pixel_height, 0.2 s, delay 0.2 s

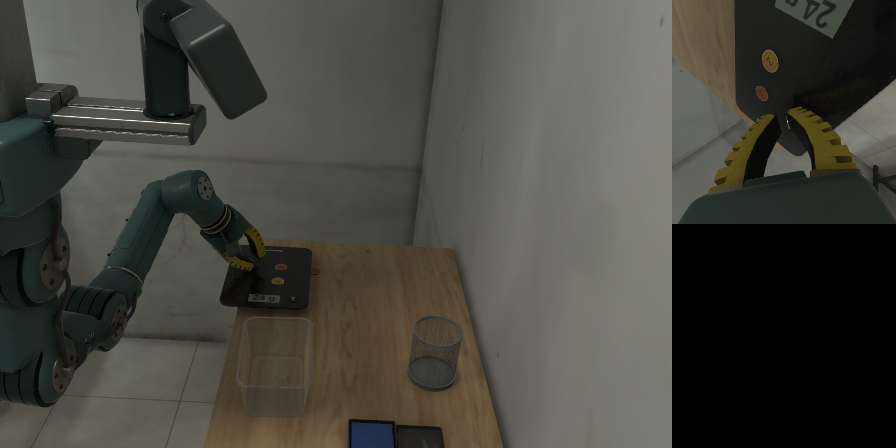R -130 735 1153, 45 82 36, -64 58 -51, 11. Base. Camera 775, 3 49 87, 100 -5 0

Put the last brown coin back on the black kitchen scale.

R247255054500499500503
